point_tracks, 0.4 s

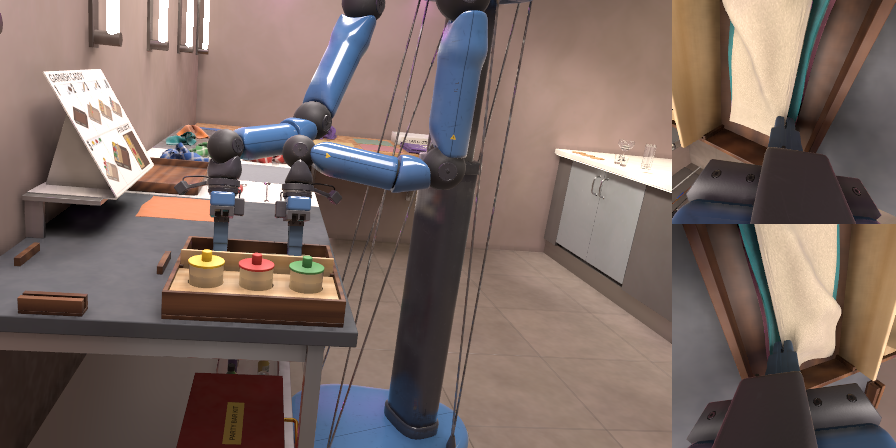R -245 58 1228, -4 100 -5, 19 -4 -98, 2. L -90 66 1258, -5 100 -5, -19 4 98, 2. Base. Camera 1286, 10 -96 -26
0: (221.9, 193.9, 1.234)
1: (219.0, 250.4, 1.239)
2: (218.9, 250.5, 1.217)
10: (296.1, 198.4, 1.263)
11: (292.7, 253.6, 1.268)
12: (293.9, 253.7, 1.247)
base: (0.000, 0.000, 0.000)

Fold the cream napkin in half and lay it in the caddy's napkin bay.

0: (221.9, 193.9, 1.234)
1: (218.9, 250.3, 1.246)
2: (218.8, 250.5, 1.209)
10: (296.1, 198.2, 1.263)
11: (292.3, 253.3, 1.276)
12: (294.3, 253.6, 1.239)
